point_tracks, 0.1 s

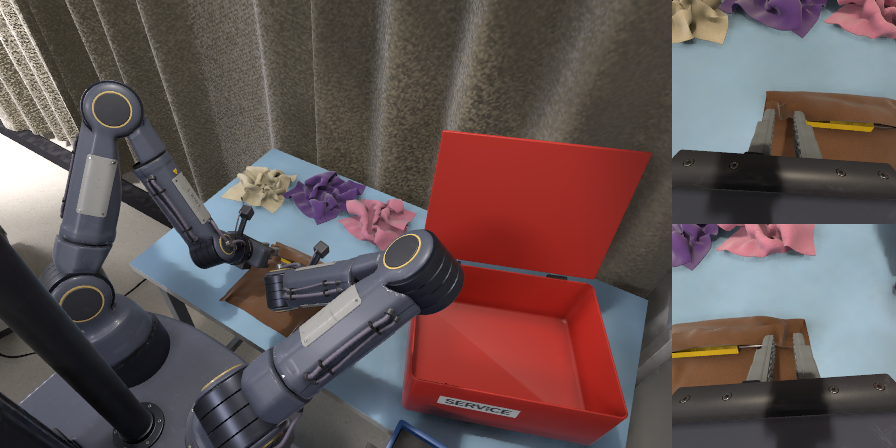R -11 134 1009, 39 5 92, 84 38 -38, 20. L -167 63 1078, 38 5 92, 85 38 -37, 20. Base. Camera 868, 0 -70 -72
0: (307.4, 284.1, 0.898)
1: (323.3, 276.1, 1.016)
2: (337.5, 283.4, 1.001)
10: (240.8, 248.3, 0.967)
11: (274.9, 251.3, 1.071)
12: (262.4, 244.9, 1.085)
base: (0.000, 0.000, 0.000)

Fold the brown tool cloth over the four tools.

0: (307.0, 283.5, 0.895)
1: (322.3, 276.9, 1.013)
2: (336.5, 284.3, 0.998)
10: (240.3, 247.5, 0.965)
11: (274.0, 252.0, 1.068)
12: (261.5, 245.5, 1.083)
